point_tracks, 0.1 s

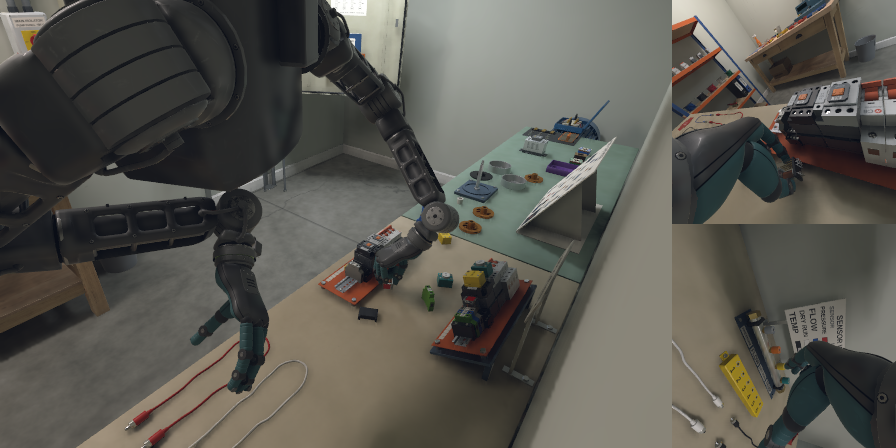R -172 201 578, -49 87 -8, 76 38 -52, 96, tips 15 -12 123, 21 106 124, 4 106 125, -13 107 122. L 138 149 1023, -2 85 52, 99 -5 12, 11, tips 14 -29 124, 21 -65 126, 6 -44 67, -10 -40 59. Base. Camera 687, 2 -86 -51
0: (259.8, 287.1, 0.587)
1: (196.9, 337.5, 0.608)
2: (244.4, 381.5, 0.548)
3: (0.015, -0.012, 0.123)
4: (0.021, 0.106, 0.124)
5: (0.004, 0.106, 0.125)
6: (-0.013, 0.107, 0.122)
10: (391.9, 241.7, 0.960)
11: (393.0, 279.1, 1.025)
12: (381.6, 279.8, 1.021)
13: (0.014, -0.029, 0.124)
14: (0.021, -0.065, 0.126)
15: (0.006, -0.044, 0.067)
16: (-0.010, -0.040, 0.059)
base: (0.000, 0.000, 0.000)

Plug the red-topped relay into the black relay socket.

0: (259.9, 287.0, 0.587)
1: (196.9, 337.4, 0.609)
2: (244.5, 381.4, 0.548)
10: (393.2, 238.2, 0.951)
11: (392.1, 276.1, 1.016)
12: (385.1, 277.4, 1.011)
13: (0.017, -0.055, 0.115)
14: (0.019, -0.038, 0.116)
15: (0.006, -0.044, 0.065)
16: (-0.010, -0.041, 0.057)
